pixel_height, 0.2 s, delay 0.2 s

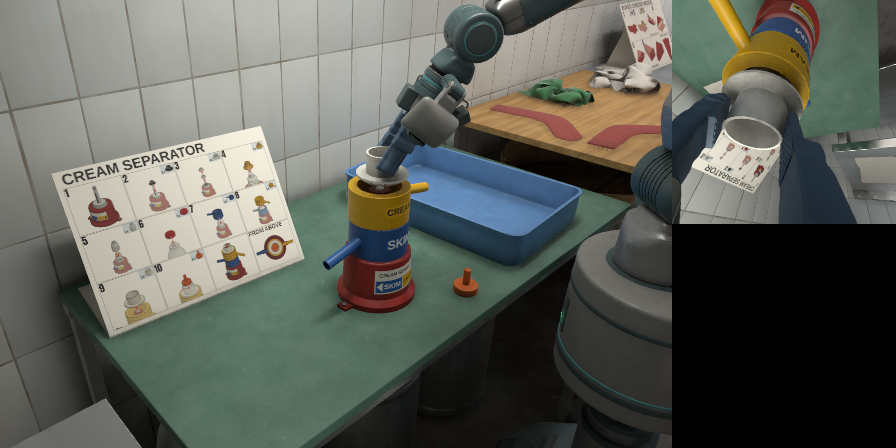R 89 357 875, -48 87 0, 0 0 -100, 57. Base. Camera 637, 0 47 88, 100 0 0

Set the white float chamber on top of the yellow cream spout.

R386165278500500500494 B500500500
